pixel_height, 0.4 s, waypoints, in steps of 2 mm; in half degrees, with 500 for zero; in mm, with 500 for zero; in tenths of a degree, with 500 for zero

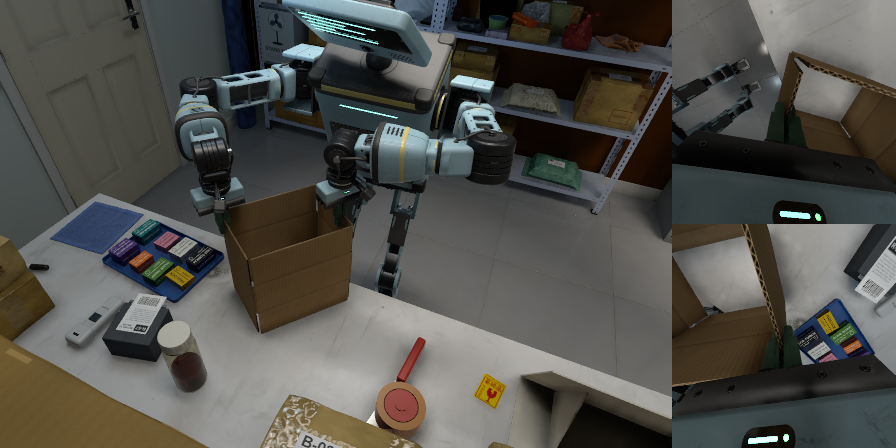R -259 723 782, -1 100 -1, -86 -1 -51, 3. L 27 718 813, 1 100 1, -85 1 -52, 3. Base. Camera 1729, 2 67 74, 100 -2 0

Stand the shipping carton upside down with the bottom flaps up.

R224226503500500500515 L339219505500500500516 B500500500
